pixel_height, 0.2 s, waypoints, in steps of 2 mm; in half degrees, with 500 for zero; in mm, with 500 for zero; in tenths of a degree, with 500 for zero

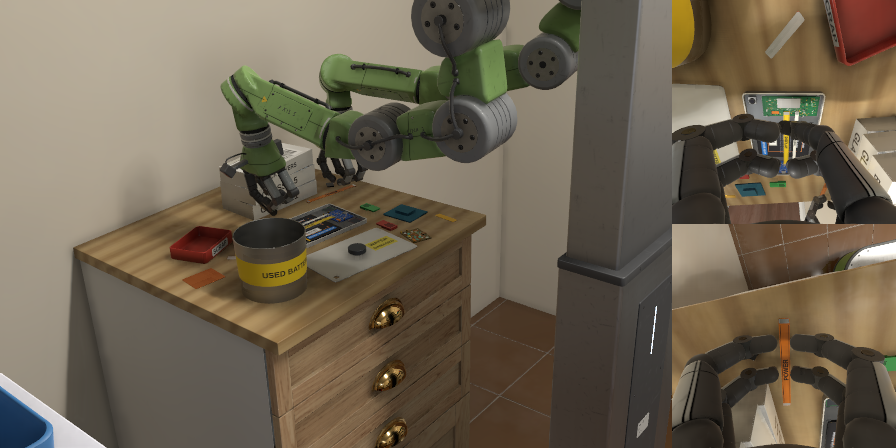R -25 715 1798, -1 100 -2, 61 -1 -79, 11, tips 18 -13 131, 18 14 131, -18 14 131, -18 -14 130. L -164 657 1528, 10 99 9, -64 0 77, 0, tips 0 0 147, 18 -11 108, -18 -11 108, -18 11 108. Base. Camera 1628, -2 41 91, 100 6 0

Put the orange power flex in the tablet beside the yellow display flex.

R342183455501500501499t500500500i500500500m500500500r500500500 L272209486t500500500i500499501m500500500r500500500 B500500500
